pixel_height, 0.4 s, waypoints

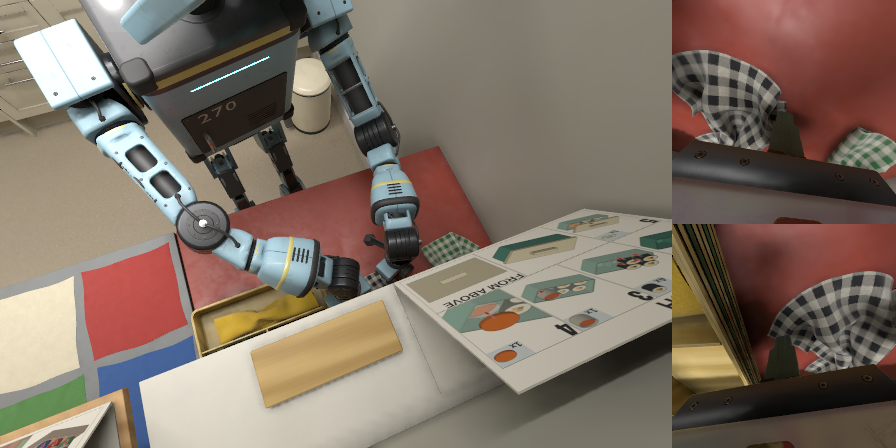R 80 925 77, 16 96 -24, 84 0 55, 0. L 203 926 174, 11 98 -15, 74 2 67, 0. Base. Camera 964, 4 94 33, 100 -4 0

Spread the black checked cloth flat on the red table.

R350311026501498501500 L393275024503487503501 B500500500
